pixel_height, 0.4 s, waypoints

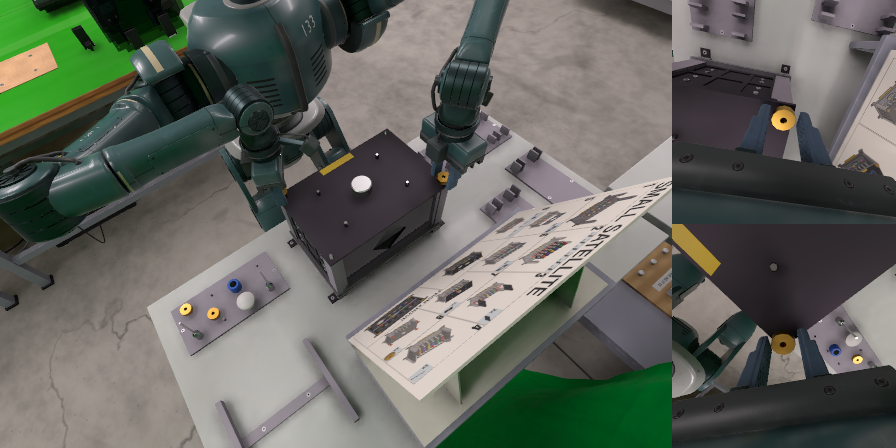R -175 570 441, 0 100 0, 11 0 -99, 32. L 147 570 452, 0 100 0, 54 0 -84, 32. Base. Camera 763, -9 84 53, 99 11 0

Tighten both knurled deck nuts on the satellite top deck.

R280191194500501500468 L443175193501500500468
